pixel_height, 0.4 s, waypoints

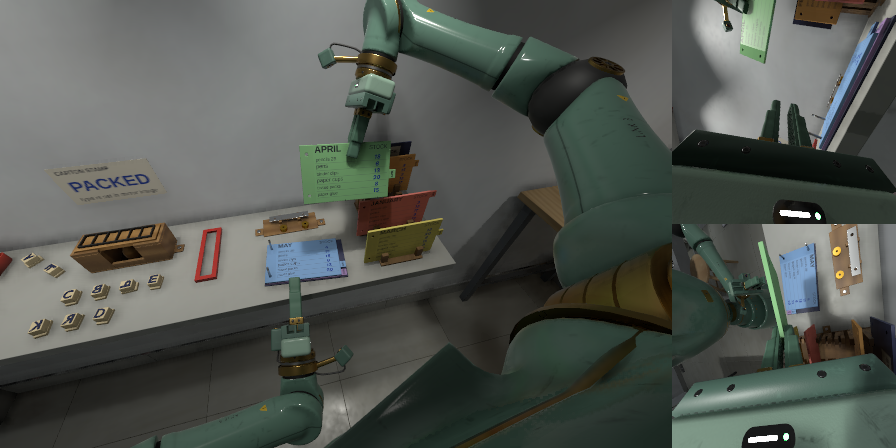R 31 246 434, -26 88 -40, -21 36 91, 4. L -81 437 260, -10 -41 91, -10 91 40, 12. Base. Head -33 46. Camera 514, 0 72 70, 100 0 0

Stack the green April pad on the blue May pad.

R317184227462503499496 L289277108530501508500 B500500500
